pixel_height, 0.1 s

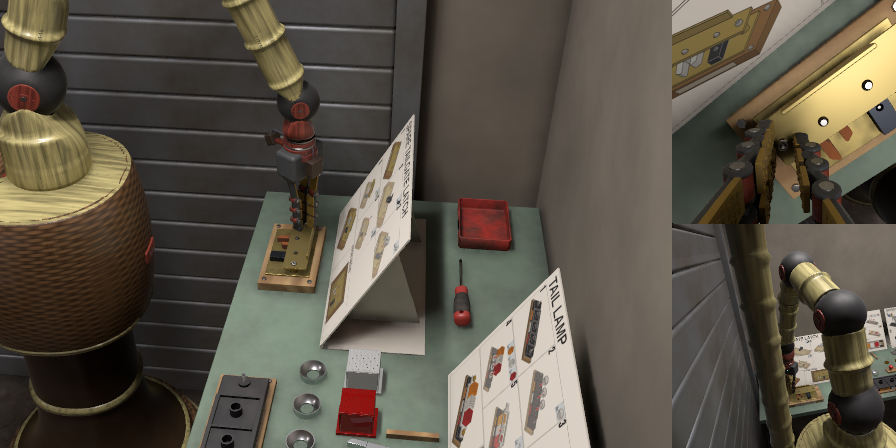R -72 1015 1388, 0 100 0, -65 0 -76, 16. Base. Camera 1078, 0 59 80, 100 0 0

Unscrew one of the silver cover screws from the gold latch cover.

R301218064501533499492
